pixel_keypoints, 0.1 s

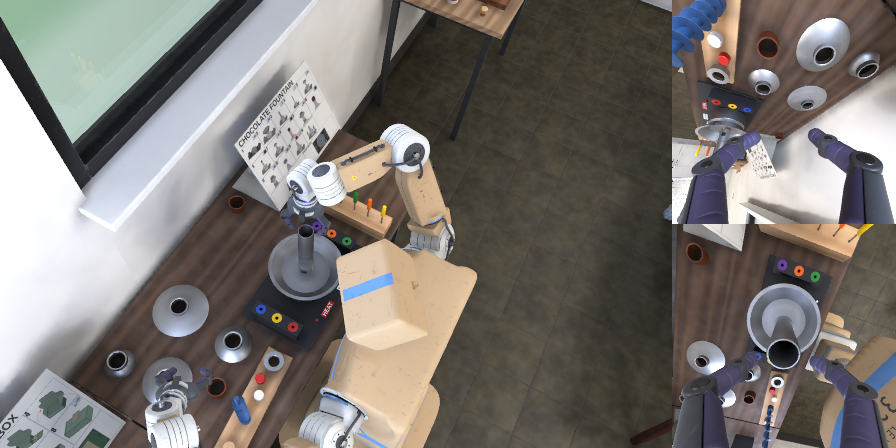R -79 12 1497, -5 50 87, 97 23 -8, 60, tips 0 -39 146, 0 38 146. L -356 356 1369, -5 -17 98, -100 -1 -5, 55, tips 0 36 146, 0 -35 146. Base. Camera 1647, 5 -50 -87

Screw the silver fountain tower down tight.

R469470501454499501486511501t500500500i500500500 L341752501336717500370717501t500501500i500500500 B500500500
